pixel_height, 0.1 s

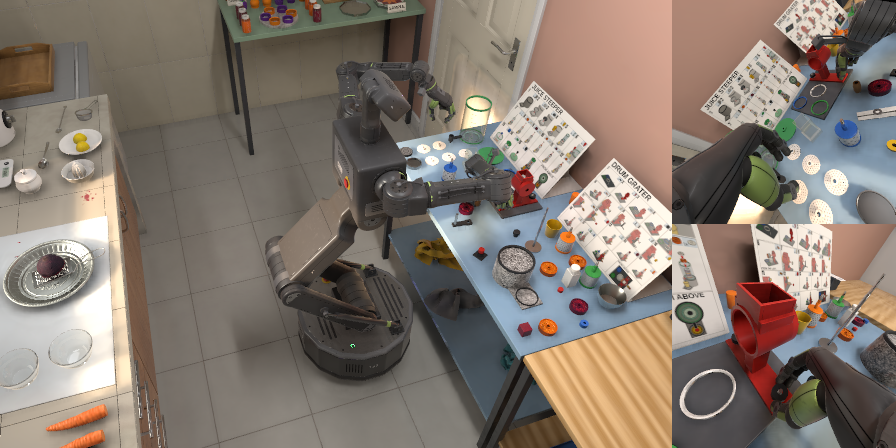R 650 1531 1590, 23 94 25, 74 1 -68, 24, tips 15 28 125, 23 65 125, 6 68 126, -10 40 66, -22 39 60. L 427 1365 1906, 0 100 0, -98 0 18, 36, tips 15 -21 124, 23 -72 125, 6 -73 125, -10 -40 66, -21 -39 60. Base. Camera 1569, 0 72 69, 100 0 0

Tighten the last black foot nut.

R500201037500500500498t500498500i500501500m500492499r500500500l500500500 L439118204500500500499t500500500i500499500m500500500r500500500l500500500 B500500500
